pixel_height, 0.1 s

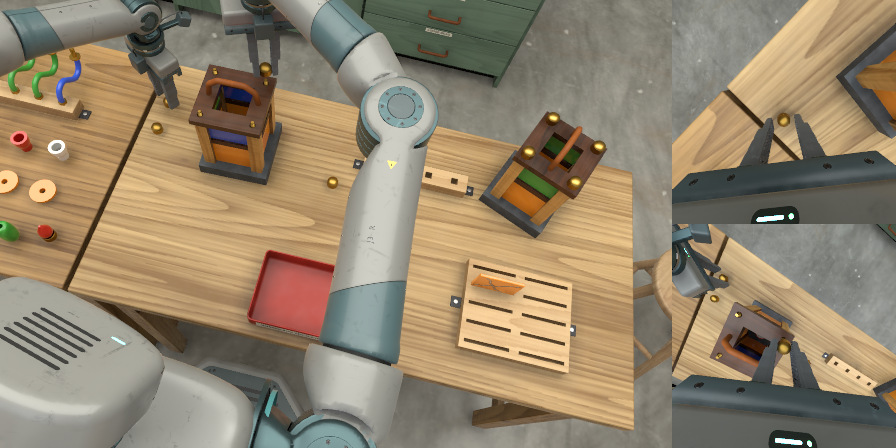R -75 812 679, 0 100 0, 98 0 19, 24. L -316 1022 758, 0 100 0, 69 0 -72, 39. Base. Camera 1053, 7 91 40, 100 -8 0

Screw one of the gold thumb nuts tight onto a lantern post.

R265075216500501500476 L168100014500500500500 B500500500
